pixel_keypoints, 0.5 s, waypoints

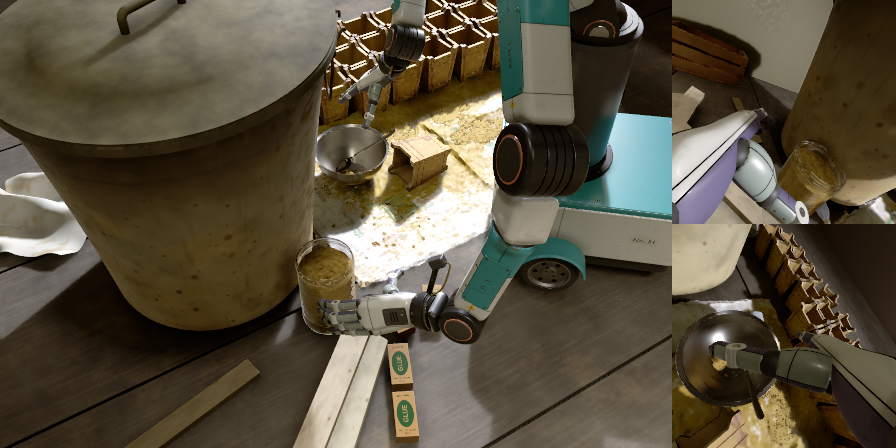R 100 -271 1692, 23 71 66, -81 -24 53, 93, tips 103 21 88, 27 140 92, 4 150 97, -18 141 93, -40 119 82. L 41 115 1272, -37 -29 88, 90 -34 27, 93, tips 15 32 109, 21 -125 104, 4 -126 109, -13 -126 105, -30 -120 82. Camera 1204, -4 -69 -72

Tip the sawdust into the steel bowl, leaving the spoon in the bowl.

R534268507563333515518333498t501479495i500500500m500499500r500500500l500500500 L550632500t500500500i500500500m500500500r500500500l500500500
